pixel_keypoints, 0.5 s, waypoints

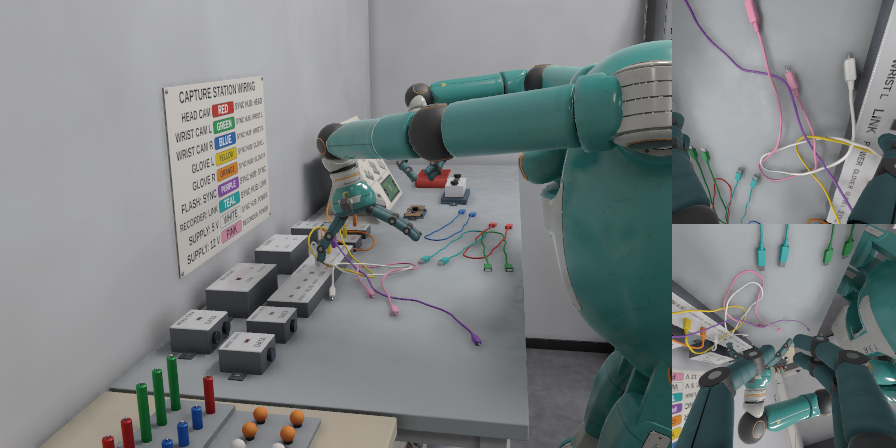R 193 -114 1592, -5 83 -56, 91 -19 -36, 19, tips 0 -19 145, 12 18 146, -12 17 147. L 68 58 1427, 30 94 16, -92 24 30, 126, tips 0 102 126, 12 -102 129, -12 -102 128. Base. Camera 1275, -3 -97 -24

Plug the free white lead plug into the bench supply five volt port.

R583364500575427501593421499t500499500i500500500m500500500 L523476467506574468575550467t500501500i500500500m500500500 B500500500
